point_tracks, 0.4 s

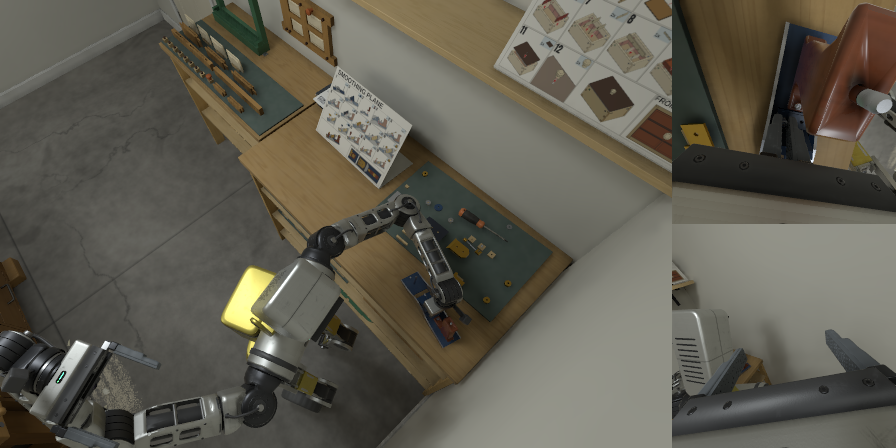R -321 281 601, 93 36 1, -31 82 -48, 110. L 340 287 1282, 7 46 89, -89 42 -14, 8. Base. Camera 1321, -7 -46 -88
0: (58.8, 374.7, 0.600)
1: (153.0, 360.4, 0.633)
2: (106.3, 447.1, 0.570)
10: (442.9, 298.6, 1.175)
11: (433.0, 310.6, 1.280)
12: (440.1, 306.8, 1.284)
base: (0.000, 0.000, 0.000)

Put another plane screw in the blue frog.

10: (442.8, 298.8, 1.177)
11: (434.0, 310.3, 1.282)
12: (439.1, 307.6, 1.285)
